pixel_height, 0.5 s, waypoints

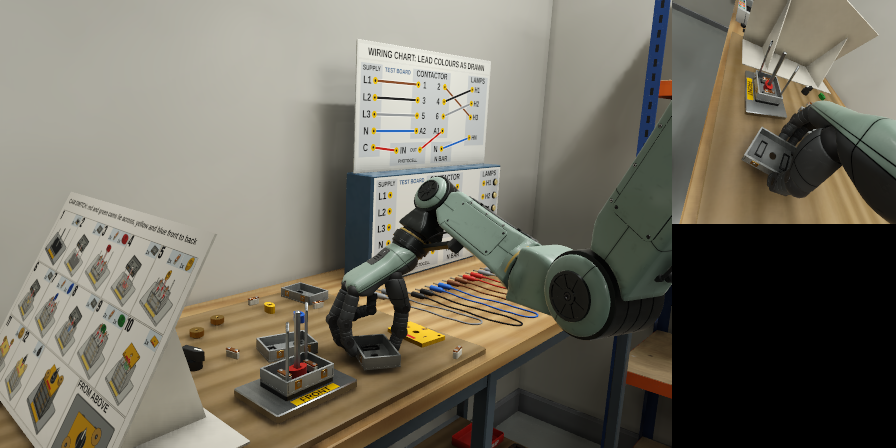R 67 361 852, 2 100 -8, -98 0 -20, 55, tips 19 20 148, 31 93 150, 8 94 149, -13 49 74. Base. Camera 399, 0 19 98, 100 -2 0

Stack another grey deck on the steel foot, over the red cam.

R371333052500500500485t502518497i499488498m500491498r500501495 B500500500
